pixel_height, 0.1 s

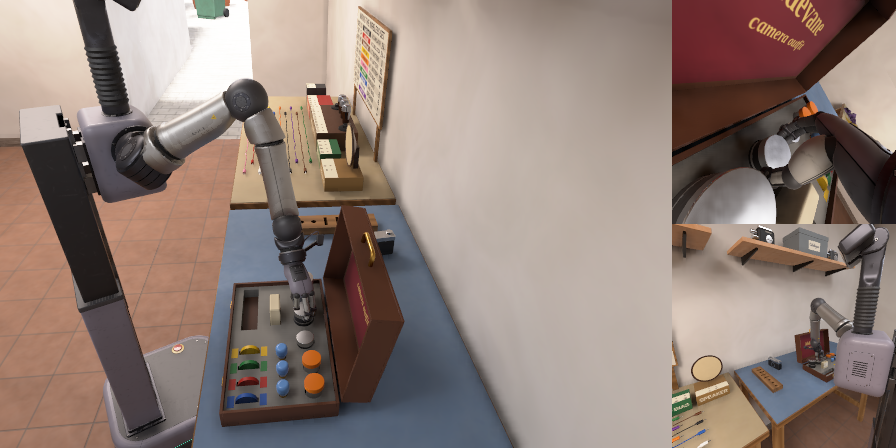R -47 735 731, -2 100 -4, 37 -3 -93, 45, tips 13 10 104, 20 67 105, 5 68 105, -8 34 55. Base. Camera 803, 2 56 83, 100 -4 0

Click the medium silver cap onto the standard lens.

R303307069500500500484t500505500i500498500m500498500r500500500 B500500500
